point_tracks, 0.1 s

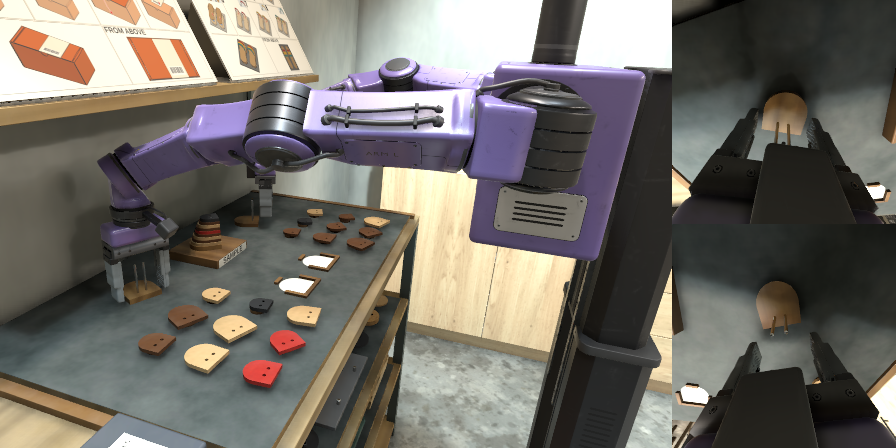R -177 -44 1179, -4 93 36, -11 -36 93, 71. L -347 110 826, -5 93 35, 69 -22 69, 71. Base. Camera 443, 4 -93 -36
0: (264.8, 159.4, 1.136)
1: (264.8, 211.9, 1.137)
2: (266.0, 200.2, 1.221)
10: (133.0, 221.8, 0.784)
11: (164.2, 277.1, 0.857)
12: (114.1, 293.3, 0.795)
base: (0.000, 0.000, 0.000)

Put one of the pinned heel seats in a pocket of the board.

10: (133.1, 222.0, 0.783)
11: (160.2, 278.6, 0.851)
12: (118.9, 291.9, 0.800)
